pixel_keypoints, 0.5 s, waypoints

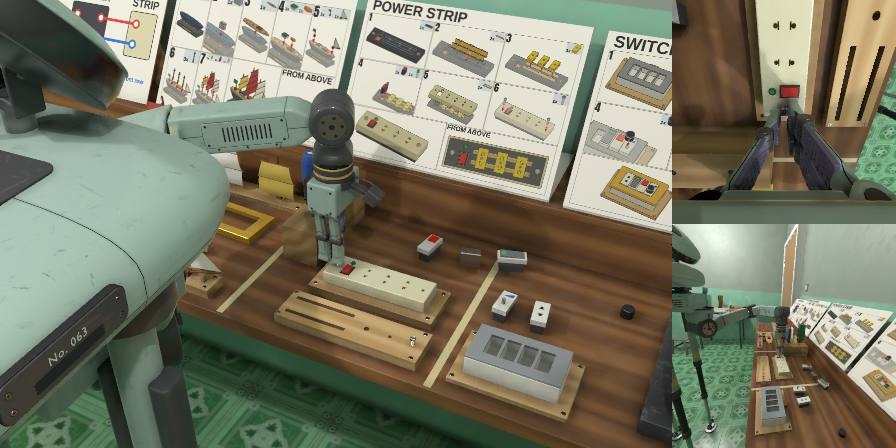R -3 44 1261, 1 84 55, -47 49 -74, 8. Base. Camera 795, -1 -84 -55

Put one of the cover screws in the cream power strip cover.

R497454504500539502495548507 B500500500
